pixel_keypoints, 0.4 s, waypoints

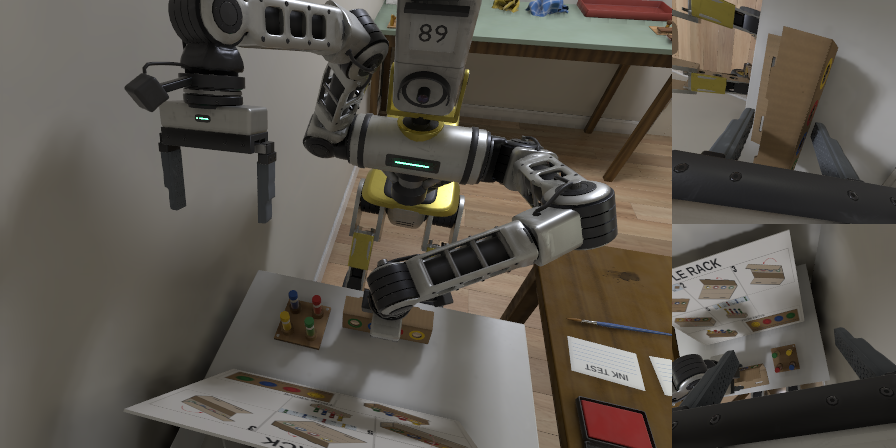R -145 -23 446, -6 93 36, -97 -14 20, 110. L 99 178 692, 9 42 90, -20 90 -39, 66. Base. Camera 689, -2 -69 -72

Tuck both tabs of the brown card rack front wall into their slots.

R378321501 L550640455546664490552601459 B499500500
